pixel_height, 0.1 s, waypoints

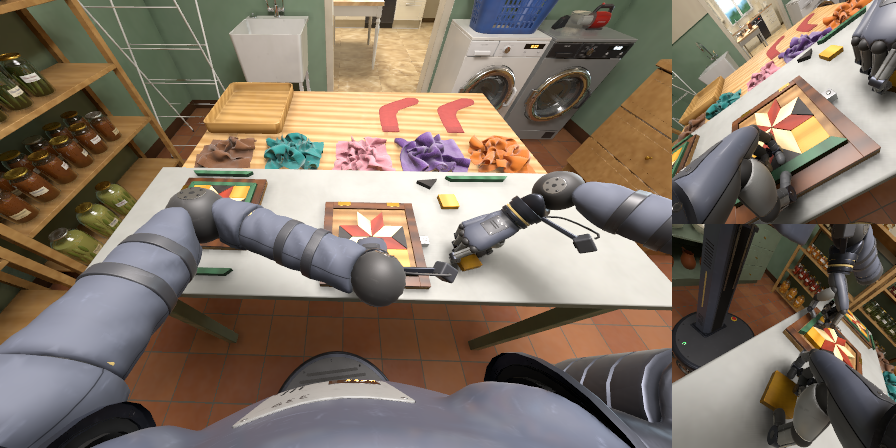R 322 497 263, 0 100 -1, -97 0 -25, 28, tips 16 17 107, 16 77 108, 6 43 74, -10 40 66, -21 39 59. L 89 480 225, 8 100 -1, -2 -1 -100, 4, tips 18 -33 107, 19 -59 108, 7 -45 63, -11 -42 56, -22 -42 51. Camera 502, 0 80 60, 100 0 0

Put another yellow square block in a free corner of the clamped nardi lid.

R465258006500501500496t501503499i500498500m500500500r500500499l501500500 L374269022500500500501t500502500i500498500m500500500r501501501l500500500
